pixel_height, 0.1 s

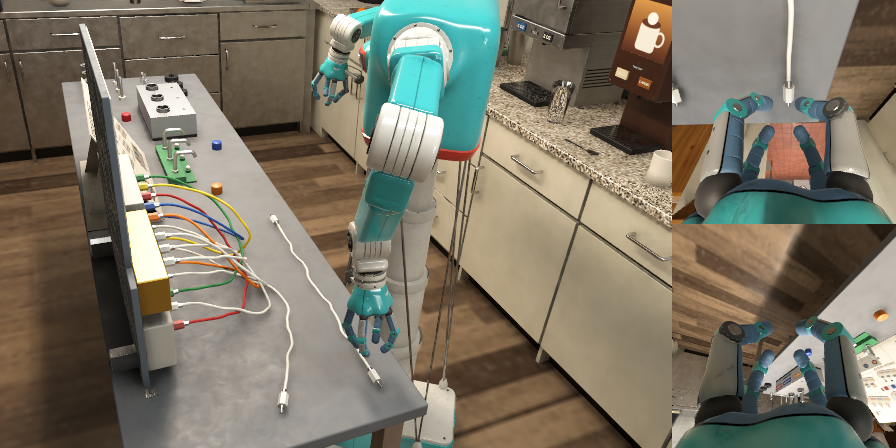R 15 637 1751, -19 97 14, -97 -17 -15, 38, tips 0 -25 123, 26 0 123, 0 26 123, -26 0 123. L 118 802 876, 9 97 -23, 40 17 90, 37, tips 0 25 123, 26 0 124, 0 -25 123, -25 0 123. Base. Camera 881, 3 52 85, 100 -6 0

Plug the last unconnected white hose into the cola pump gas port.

R326096244500500500499t500500500i500500500m500500500r500500500 L373345076500497500499t500500501i500500500m500499501r500500500 B500500500
